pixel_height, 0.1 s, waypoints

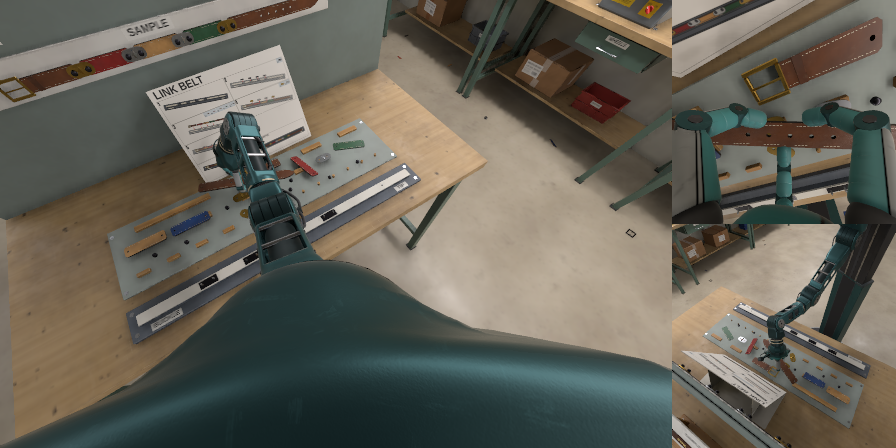R -292 659 508, 0 100 0, 94 0 -35, 47, tips 0 -30 137, 27 16 140, -28 16 140. Base. Head -8 62. Camera 713, 0 89 46, 100 0 0

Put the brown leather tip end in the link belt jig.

R244179053500500500486t500500499i498499499m503498499 B493500480
